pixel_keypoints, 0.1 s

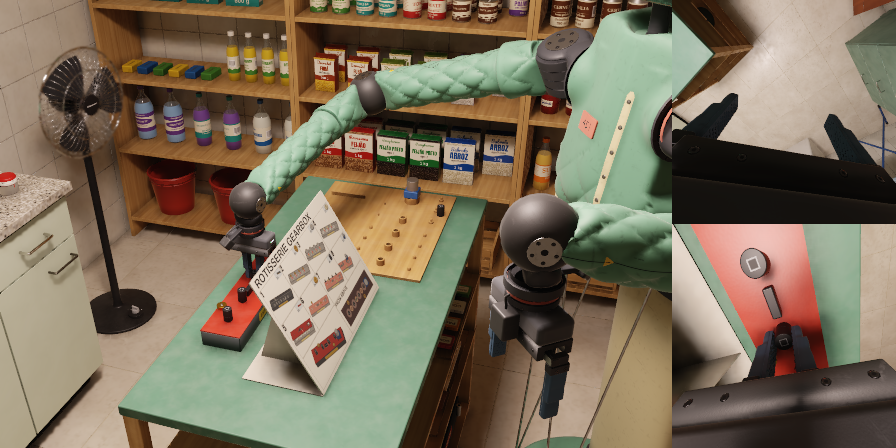R -203 123 1906, 2 86 51, -92 -18 34, 20. L 233 190 954, 3 86 50, 33 47 -82, 110. Base. Camera 1135, -3 -86 -50

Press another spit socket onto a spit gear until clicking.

R415513501428577500409571502 L692609500712776500657679500 B500500500
